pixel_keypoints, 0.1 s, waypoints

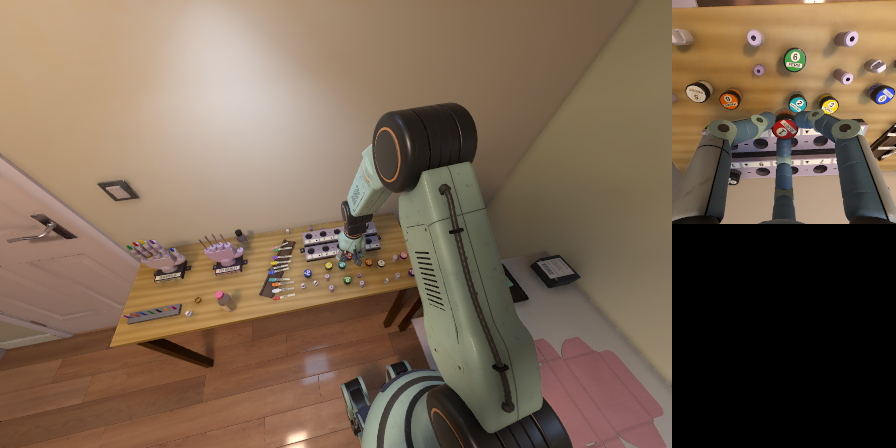R 49 115 842, -4 59 80, -94 -30 18, 24, tips 0 -19 147, 18 11 146, -18 10 147. Base. Camera 1506, 0 -63 -77

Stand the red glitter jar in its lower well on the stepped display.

R502511505503541505496534508t500509497i489494495m512492494 B500500500
